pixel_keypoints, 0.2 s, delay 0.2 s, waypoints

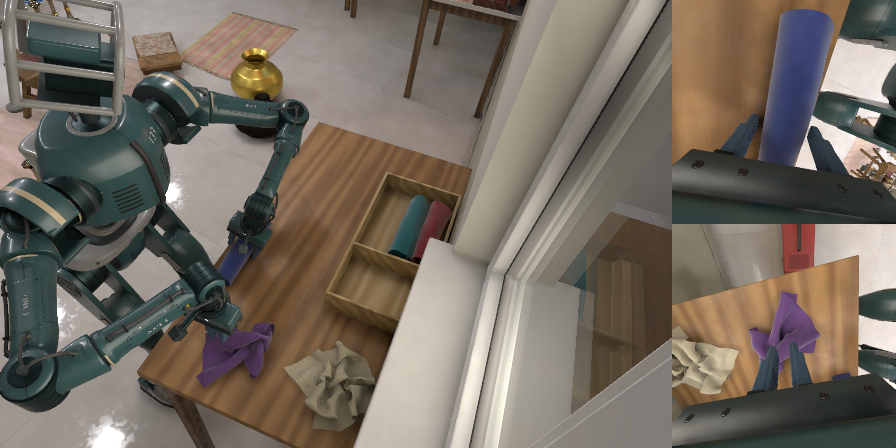R -258 242 1029, -7 65 76, -92 -33 20, 16. L -264 68 1332, -34 52 78, -85 -52 -3, 68. Base. Camera 1102, 6 -65 -76

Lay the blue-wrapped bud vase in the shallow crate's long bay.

L416501500395523500419545500 B500500500
